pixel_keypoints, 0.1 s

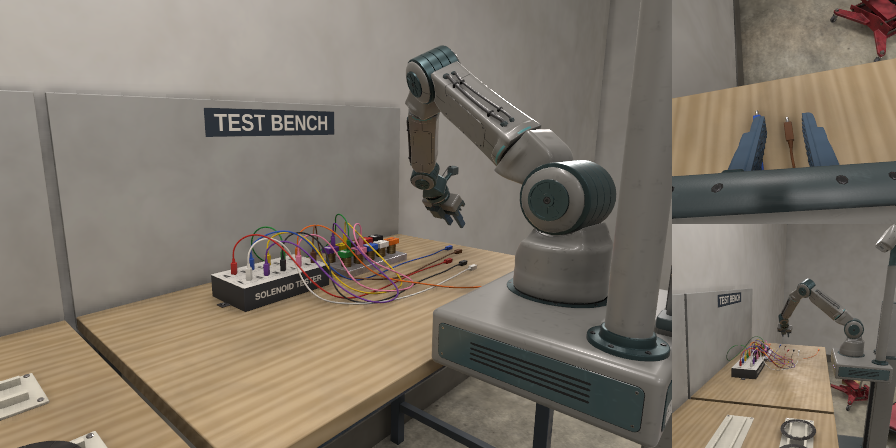R 365 -6 1393, 53 59 61, 64 19 -75, 34. Base. Camera 377, -1 -98 -20

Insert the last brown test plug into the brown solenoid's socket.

R601484505611510508626514509 B500500500
